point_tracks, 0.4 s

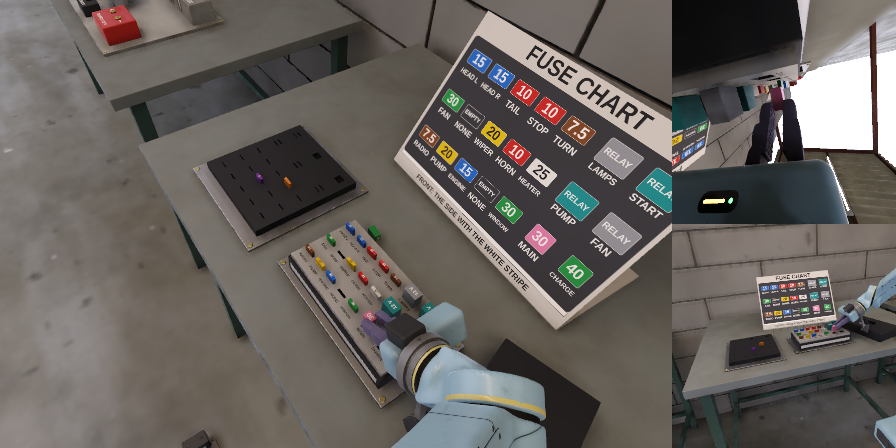R 48 131 552, -49 -22 84, -83 41 -37, 10. Base. Camera 585, 2 -63 -78
0: (437.1, 373.6, 0.451)
1: (382.1, 319.2, 0.558)
2: (363.0, 331.1, 0.547)
base: (0.000, 0.000, 0.000)

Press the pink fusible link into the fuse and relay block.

0: (436.9, 373.5, 0.454)
1: (379.2, 321.6, 0.559)
2: (366.1, 329.9, 0.551)
